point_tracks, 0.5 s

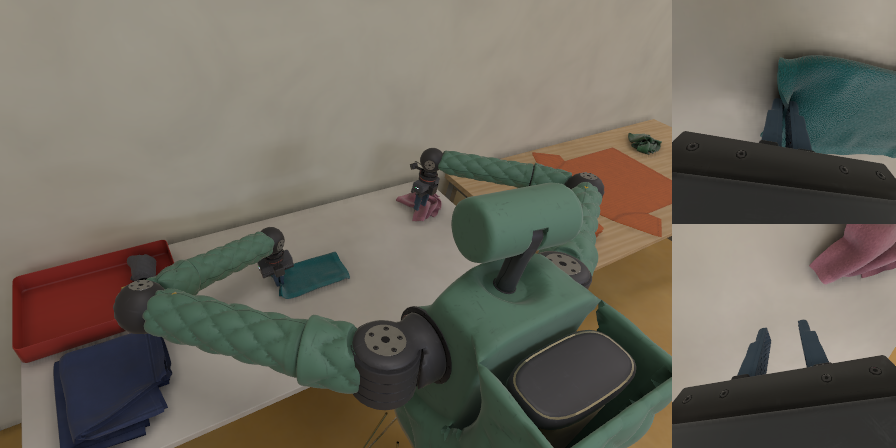R 333 -75 1745, -9 76 64, 72 -40 57, 35. L -199 203 1553, 4 72 69, 90 -33 29, 6. Base. Camera 1990, 9 -76 -65
0: (425.9, 178.9, 1.668)
1: (414.9, 206.6, 1.729)
2: (423.5, 201.3, 1.761)
10: (273.6, 258.0, 1.470)
11: (281.8, 279.3, 1.557)
12: (274.8, 282.1, 1.549)
base: (0.000, 0.000, 0.000)

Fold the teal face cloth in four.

0: (428.6, 177.9, 1.693)
1: (417.3, 205.1, 1.755)
2: (426.4, 200.4, 1.785)
10: (274.0, 247.8, 1.440)
11: (284.4, 268.9, 1.528)
12: (279.1, 271.4, 1.524)
